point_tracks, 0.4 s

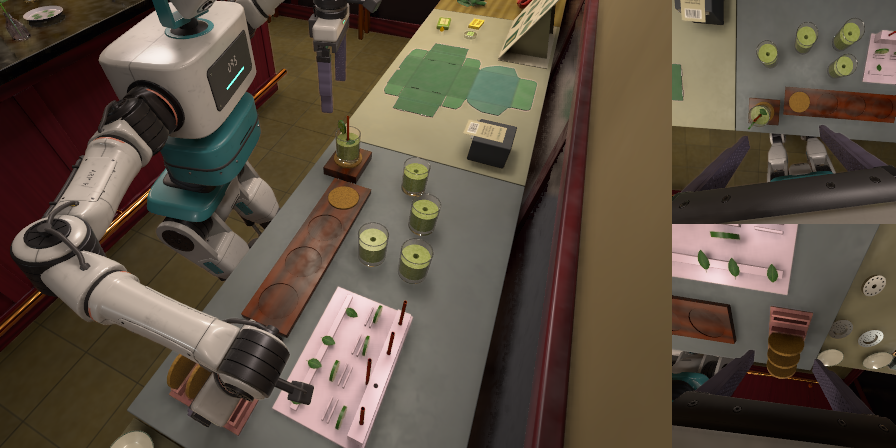R -197 256 621, -42 40 82, -43 71 -56, 107. L -4 -311 860, 3 64 77, -22 75 -62, 128. Camera 760, -3 -64 -77
0: (230.9, 370.5, 0.522)
1: (239.4, 341.9, 0.656)
2: (193.3, 413.1, 0.585)
10: (331.4, 36.3, 0.768)
11: (325.7, 107.1, 0.814)
12: (339.9, 73.5, 0.906)

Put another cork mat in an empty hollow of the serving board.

0: (230.2, 371.3, 0.530)
1: (238.2, 343.2, 0.663)
2: (192.2, 413.4, 0.591)
10: (331.3, 36.3, 0.768)
11: (325.6, 107.1, 0.814)
12: (339.9, 73.5, 0.906)
